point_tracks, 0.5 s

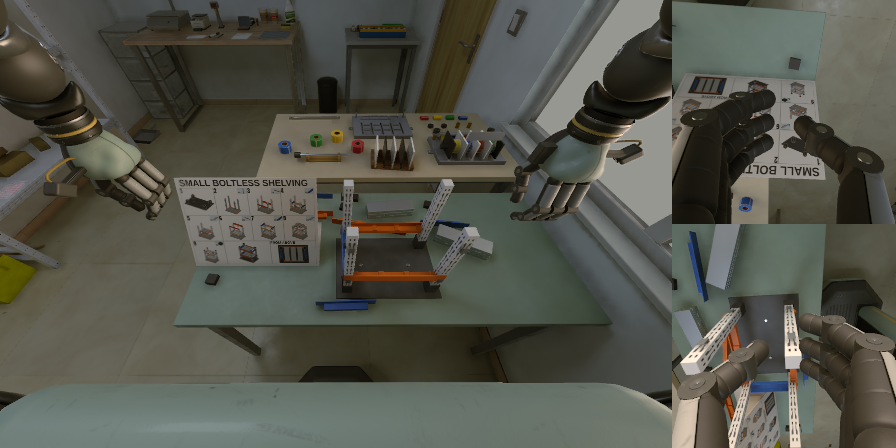R 366 -38 443, 1 62 78, 2 78 -62, 26, tips 0 -23 144, 23 21 146, 0 21 147, -23 21 147. L -370 -38 444, 0 62 78, -100 -1 1, 17, tips 0 18 145, 23 -16 146, 0 -16 147, -23 -16 146. Base. Head 0 52. Camera 1444, 0 -62 -78
0: (573.3, 149.2, 0.349)
1: (517.1, 195.0, 0.458)
2: (529.8, 212.2, 0.429)
3: (0.000, -0.023, 0.144)
4: (0.023, 0.021, 0.146)
5: (0.000, 0.021, 0.147)
6: (-0.023, 0.021, 0.147)
10: (94.1, 149.6, 0.350)
11: (135.7, 203.2, 0.444)
12: (154.4, 203.5, 0.444)
13: (0.000, 0.018, 0.145)
14: (0.023, -0.016, 0.146)
15: (0.000, -0.016, 0.147)
16: (-0.023, -0.016, 0.146)
base: (0.000, 0.000, 0.000)
head: (-0.002, 0.902)

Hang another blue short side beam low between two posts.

0: (567.7, 147.5, 0.354)
1: (513.6, 193.5, 0.461)
2: (526.1, 210.4, 0.433)
3: (0.000, -0.022, 0.144)
5: (0.000, 0.021, 0.146)
10: (95.5, 149.5, 0.356)
11: (136.3, 202.7, 0.450)
12: (154.8, 202.9, 0.450)
14: (0.023, -0.017, 0.146)
16: (-0.023, -0.016, 0.147)
base: (0.112, 0.056, 0.000)
